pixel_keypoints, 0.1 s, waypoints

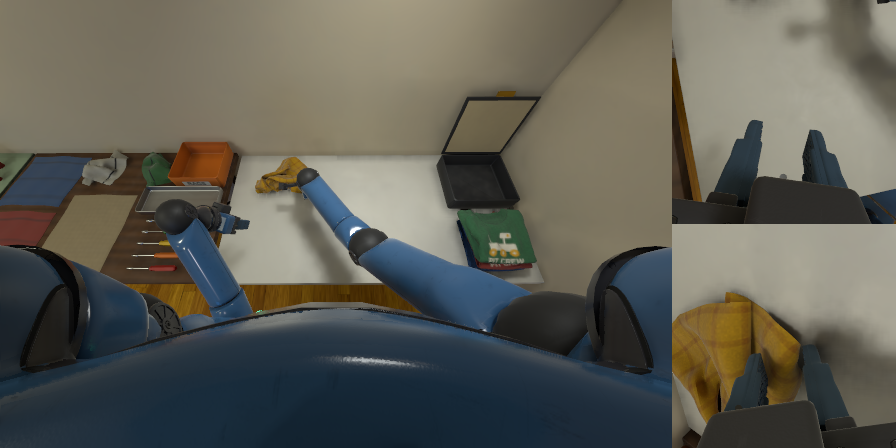R -127 -147 943, -17 -2 99, 30 95 7, 32. L -301 -5 694, 16 4 99, 94 30 -16, 37. Base. Head 0 63. Camera 796, 0 -46 -89

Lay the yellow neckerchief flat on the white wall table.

R470441505468442505470452503 L376492501 B501500500 E501500
